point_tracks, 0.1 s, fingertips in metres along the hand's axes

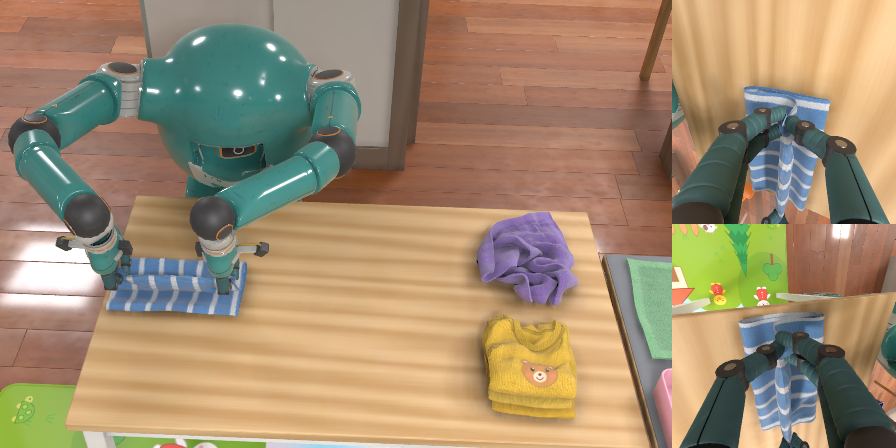R -403 92 1582, -1 45 89, 4 -89 45, 0, tips 0 -5 145, 12 -1 145, -12 4 147. L -200 98 1579, 0 46 89, -3 89 -46, 0, tips 0 9 146, 12 -4 147, -12 -7 147. Base. Camera 1993, 2 -73 -68
0: (102.9, 245.1, 1.475)
1: (117.1, 277.8, 1.577)
2: (118.8, 267.9, 1.586)
3 thumb: (0.000, -0.005, 0.145)
4 index: (0.012, -0.001, 0.145)
5 middle: (-0.012, 0.004, 0.147)
10: (219.5, 248.1, 1.473)
11: (226.7, 281.0, 1.575)
12: (227.6, 271.2, 1.584)
13 thumb: (0.000, 0.009, 0.146)
14 index: (0.012, -0.004, 0.147)
15 middle: (-0.012, -0.007, 0.147)
base: (0.000, 0.000, 0.000)

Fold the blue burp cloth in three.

0: (104.6, 227.7, 1.483)
1: (118.0, 263.5, 1.583)
2: (119.8, 253.9, 1.593)
3 thumb: (0.000, 0.004, 0.141)
4 index: (0.012, -0.005, 0.143)
5 middle: (-0.012, -0.004, 0.143)
10: (221.3, 230.9, 1.481)
11: (228.4, 266.8, 1.581)
12: (229.4, 257.2, 1.590)
13 thumb: (0.000, -0.002, 0.141)
14 index: (0.012, 0.003, 0.143)
15 middle: (-0.012, 0.003, 0.143)
